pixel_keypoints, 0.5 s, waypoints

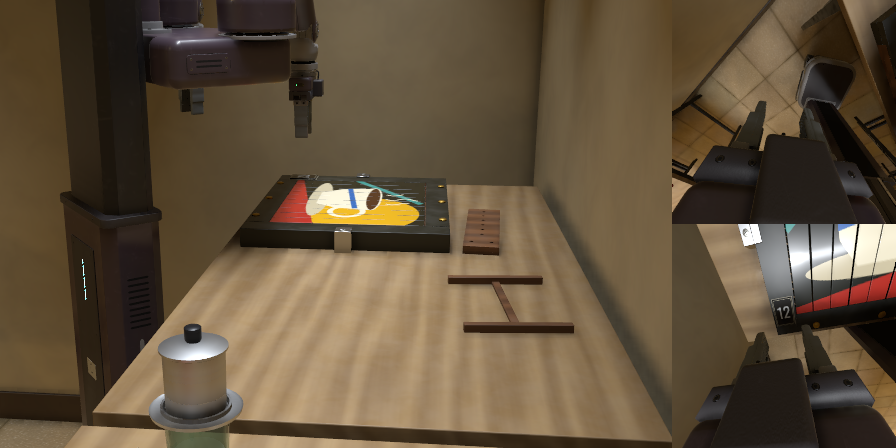R -74 -212 1943, 1 96 27, -10 27 -96, 50. L -339 -272 2009, 0 96 26, 56 22 -80, 50. Base. Camera 456, 0 -96 -26

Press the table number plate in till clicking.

done
